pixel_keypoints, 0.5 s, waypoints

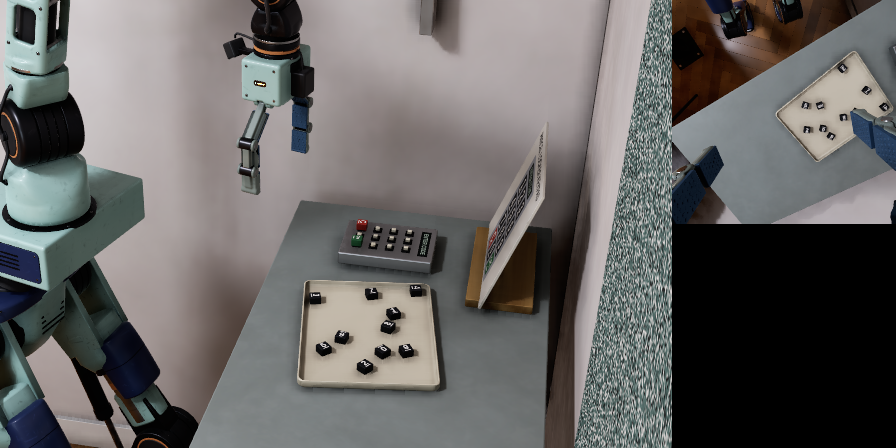R -86 -76 1613, -3 87 49, 43 -43 79, 138. Base. Camera 1067, 3 -87 -49

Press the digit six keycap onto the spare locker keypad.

R443318505423456515461407495
